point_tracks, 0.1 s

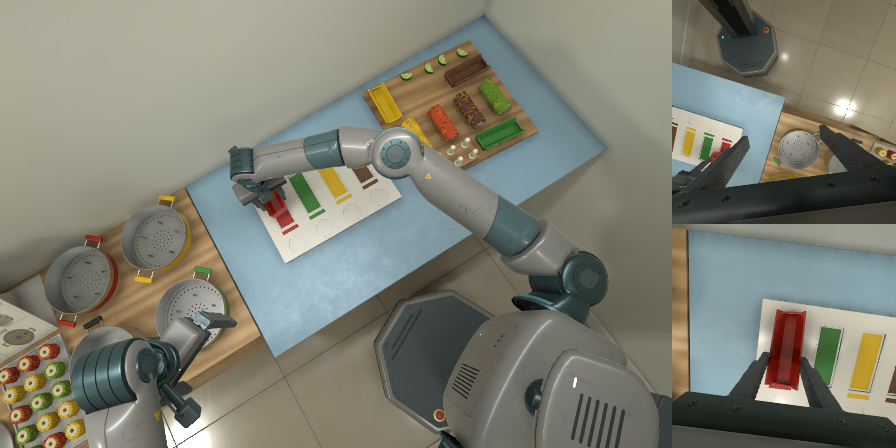R -188 -68 1076, 6 24 97, 87 -49 7, 56. L -240 242 678, 7 25 96, -55 82 -18, 128. Base. Camera 1086, -7 -25 -96
0: (260.9, 186.3, 0.960)
1: (260.1, 206.3, 1.073)
2: (282.8, 193.9, 1.078)
10: (174.0, 360.2, 0.562)
11: (181.3, 388.9, 0.665)
12: (229.7, 318.8, 0.691)
base: (0.000, 0.000, 0.000)

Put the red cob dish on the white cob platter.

0: (261.0, 186.4, 0.963)
1: (262.1, 206.0, 1.077)
2: (281.7, 195.1, 1.081)
10: (173.6, 359.5, 0.563)
11: (180.9, 388.3, 0.666)
12: (229.3, 318.3, 0.692)
base: (0.000, 0.000, 0.001)
